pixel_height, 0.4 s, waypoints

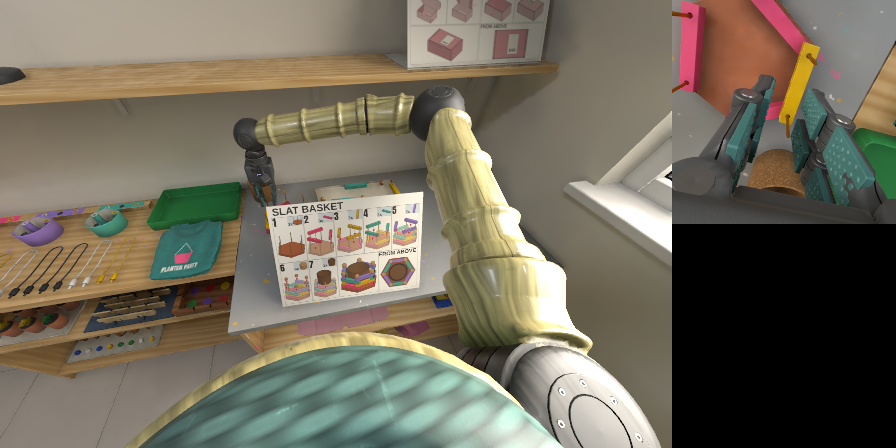R -241 519 610, 0 100 0, -98 0 -19, 27. Base. Head -20 47. Camera 651, 0 73 68, 100 0 0

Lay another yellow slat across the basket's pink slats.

R308188134500499499500 B500500500
